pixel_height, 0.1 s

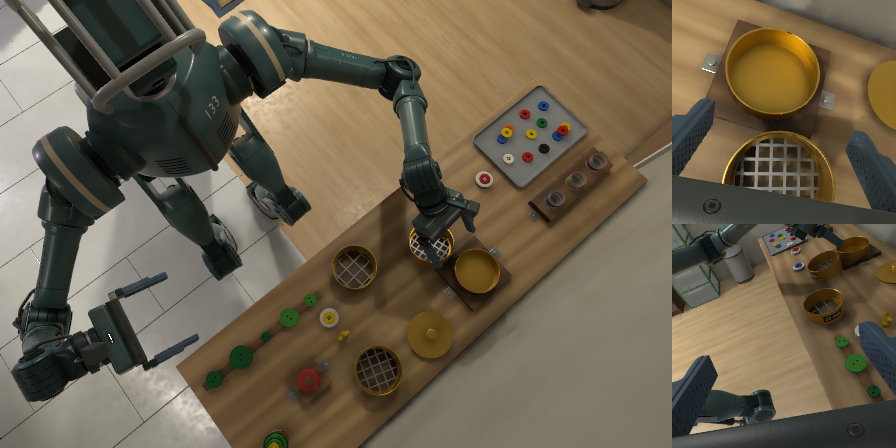R -274 776 70, 79 36 50, 50 9 -86, 110. L 262 945 225, 46 76 -47, -71 -1 -71, 102. Base. Camera 1047, 0 96 28, 100 0 0

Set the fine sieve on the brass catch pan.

R175308271 L434233090497503497506 B500500500
